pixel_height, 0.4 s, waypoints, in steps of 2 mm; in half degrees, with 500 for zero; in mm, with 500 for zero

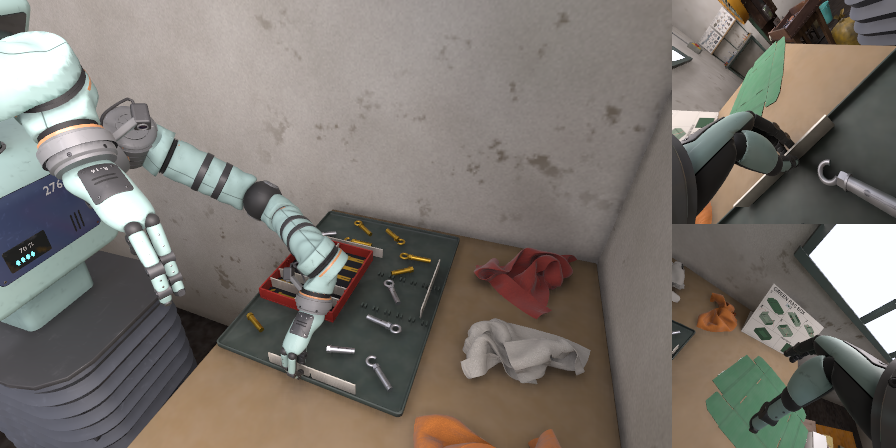R -203 256 315, 0 100 0, 68 0 -73, 81, tips 13 -10 103, 18 89 104, 3 90 105. L -94 613 452, 0 100 0, 41 0 91, 6, tips 13 -31 105, 20 -51 105, 5 -49 105. Camera 1439, -2 56 83, 100 4 0

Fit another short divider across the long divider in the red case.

R152266591 L299365413500500500495t500496499i500500500m499502500
